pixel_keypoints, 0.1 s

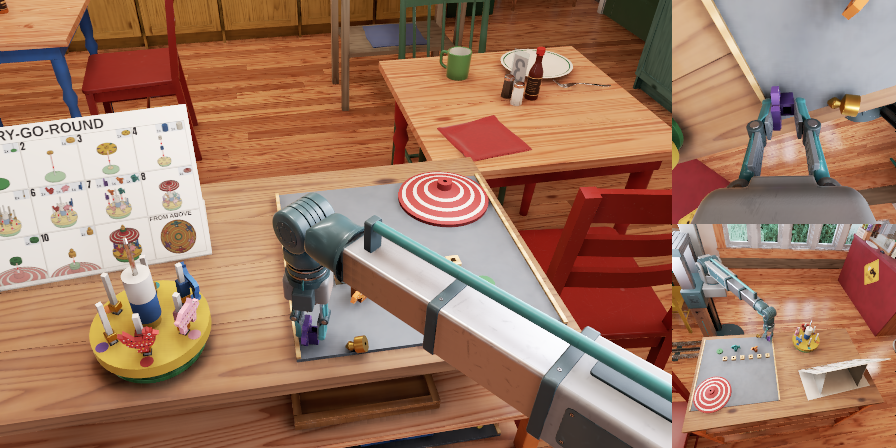R -42 175 986, 1 77 63, 98 10 -14, 24. Base. Camera 1649, -1 -78 -63

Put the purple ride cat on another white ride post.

R470570493464646493483649494 B500500500
